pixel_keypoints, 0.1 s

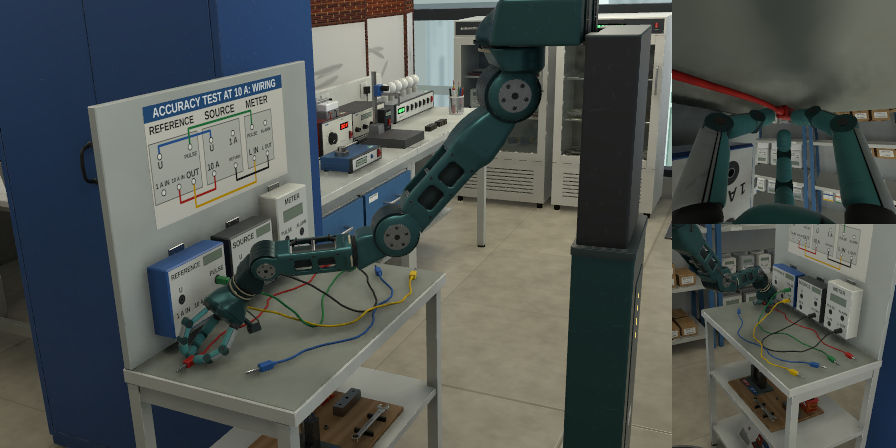R -292 260 1587, -58 78 -24, 25 -11 -96, 22, tips 0 -21 150, 16 9 149, -16 9 149. Base. Camera 1535, -5 -95 -30

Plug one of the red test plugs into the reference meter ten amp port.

R392620501356691499357691502t500504499i495497498m505497498 B500500500
